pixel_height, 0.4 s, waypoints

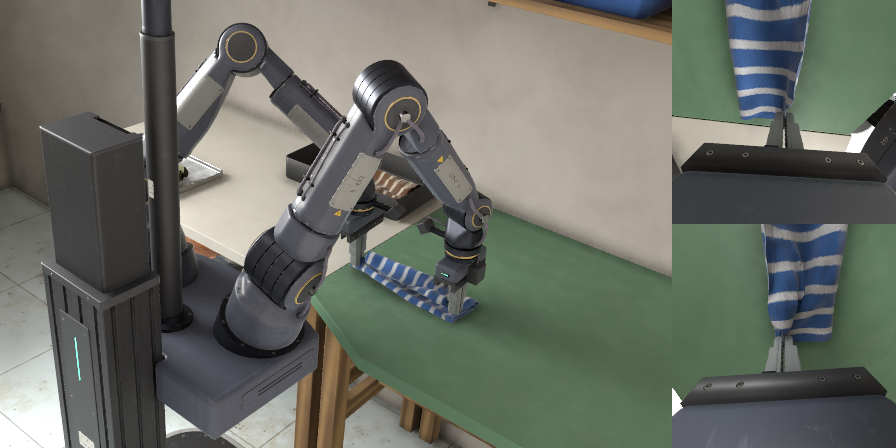R 289 884 1292, 5 100 6, 62 -8 78, 3. L 102 884 1449, 5 100 5, -63 7 -77, 3. Base. Camera 919, 3 49 87, 100 -7 0

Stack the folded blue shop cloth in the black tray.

R454310025503500497515 L356260027500500500497 B500500500
